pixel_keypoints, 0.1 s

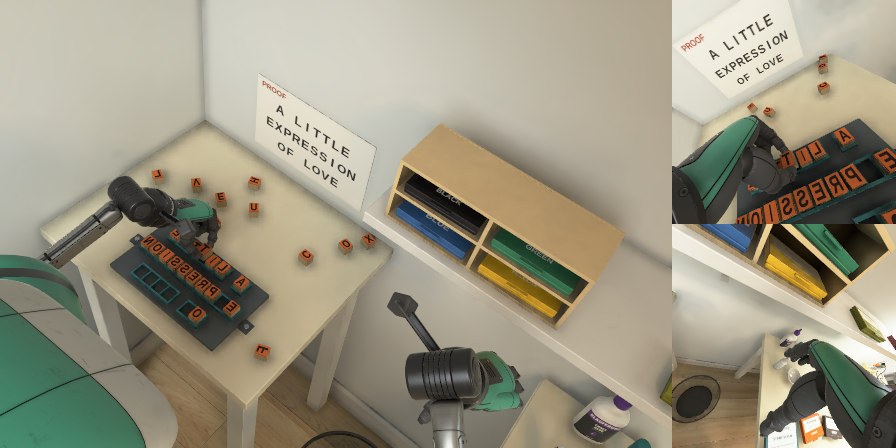R 169 236 858, -13 62 77, 87 -30 39, 96, tips 15 -12 123, 21 106 124, 4 106 125, -13 107 122, -28 104 102. L -255 46 1227, 3 72 69, -60 57 -56, 10, tips 15 -28 124, 15 -62 126, 7 -45 63, -10 -43 55, -22 -42 50. Base. Camera 1060, 13 -62 -77

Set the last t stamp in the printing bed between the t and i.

R652697500 L357468504365541506372532501t502487496i502514496m500500500r500500500l500500500 B500500500
